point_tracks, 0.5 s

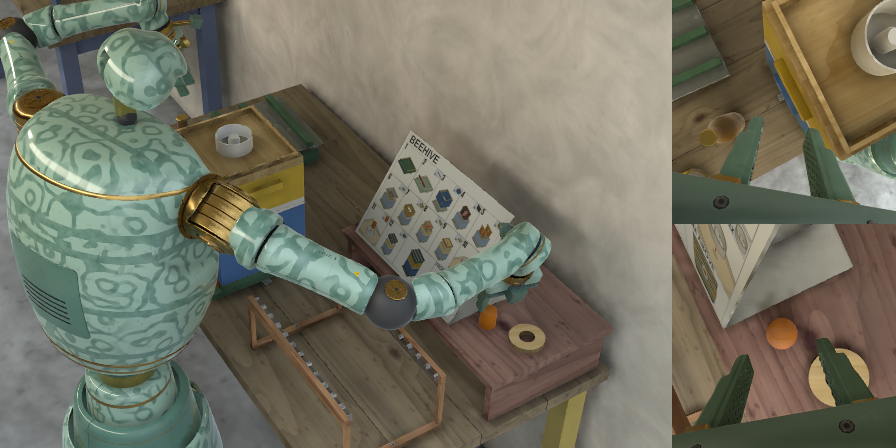R 316 151 2106, -12 52 85, 94 -21 26, 58. L -335 -309 2387, 34 76 56, -15 63 -76, 37. Base. Camera 1664, 0 -77 -64
0: (511.5, 270.2, 2.005)
1: (478.0, 304.4, 2.096)
2: (513.7, 295.1, 2.116)
10: (161.7, 38.0, 2.321)
11: (181.3, 90.9, 2.366)
12: (188.0, 77.4, 2.409)
base: (0.000, 0.000, 0.000)

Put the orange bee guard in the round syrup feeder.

0: (503.6, 283.9, 2.049)
1: (471.0, 316.8, 2.140)
2: (506.1, 307.6, 2.160)
10: (161.7, 38.0, 2.321)
11: (181.4, 91.0, 2.366)
12: (188.1, 77.5, 2.409)
